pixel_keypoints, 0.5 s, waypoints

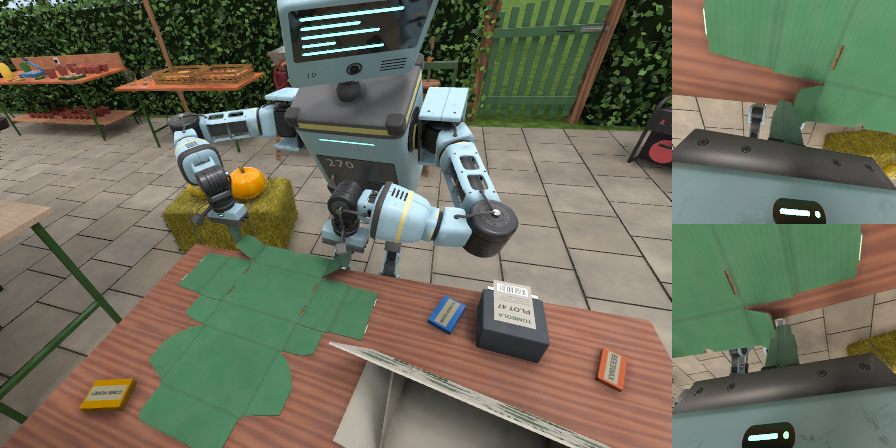R -304 45 964, 16 79 59, -92 -10 38, 0. L 25 104 848, 1 76 65, -93 -23 28, 0. Base. Camera 657, -9 -78 -62

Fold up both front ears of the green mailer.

R397470477418519471413519473 L494496505486540509495545510 B500500500
